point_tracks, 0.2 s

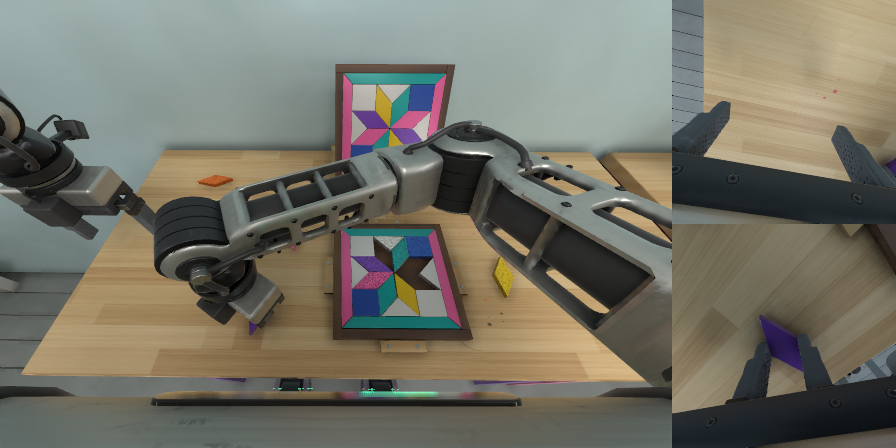R -127 133 392, 0 57 82, 85 44 -31, 30. L -347 12 398, 0 57 82, 100 1 -1, 110. Base. Head 0 55. Camera 1285, 0 -57 -82
0: (229.6, 276.4, 0.294)
1: (244.7, 297.5, 0.400)
2: (267.9, 314.4, 0.385)
10: (53.4, 176.9, 0.300)
11: (162.3, 230.8, 0.398)
12: (83.3, 230.0, 0.399)
base: (0.000, 0.000, 0.000)
head: (0.001, 0.960)

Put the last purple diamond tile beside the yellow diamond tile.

0: (235.8, 268.5, 0.280)
1: (253.3, 293.6, 0.385)
2: (270.3, 308.7, 0.371)
10: (53.5, 176.8, 0.300)
11: (162.3, 230.8, 0.398)
12: (83.2, 230.0, 0.399)
